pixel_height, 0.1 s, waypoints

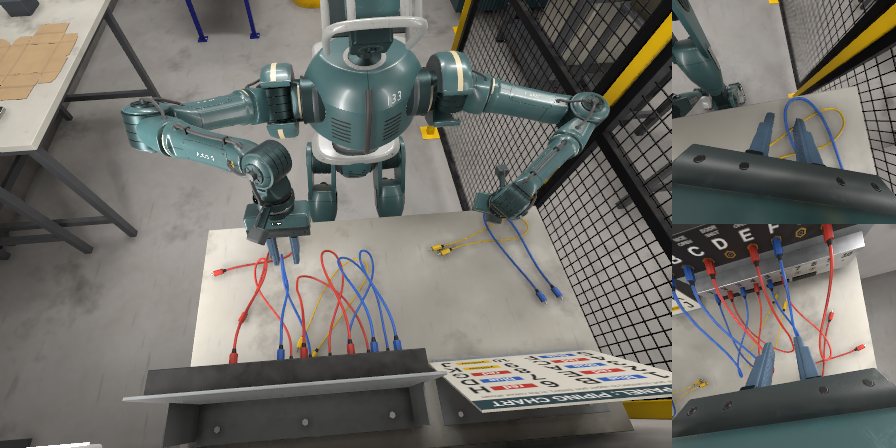R -113 599 266, 2 94 -35, -100 0 -6, 28. L 415 809 502, 20 87 44, 94 -5 -33, 28. Base. Camera 887, -2 87 49, 100 2 0

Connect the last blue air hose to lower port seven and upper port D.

R285257288501500500500 L486212046501525505500 B500499500
